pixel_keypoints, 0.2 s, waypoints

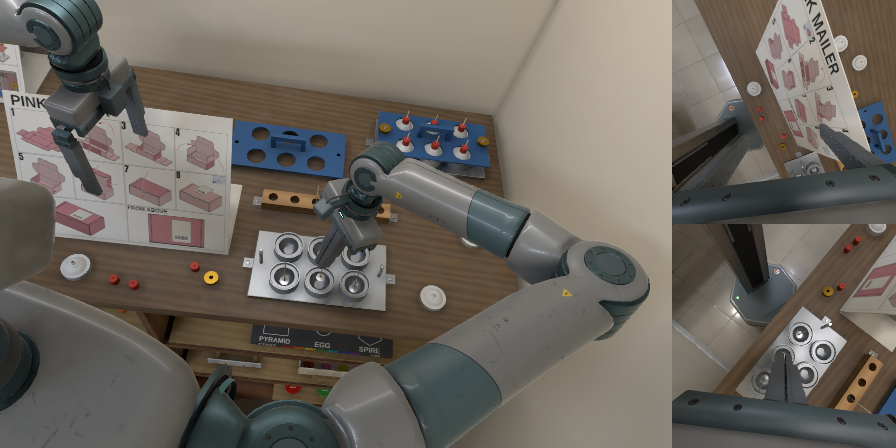R -23 70 942, -34 60 72, -44 -78 44, 1. L -364 -112 810, -11 54 83, 32 -77 55, 128. Base. Camera 950, 12 -54 -84

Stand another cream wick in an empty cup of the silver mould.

R508503512488562513485552510 L261318500 B500500500
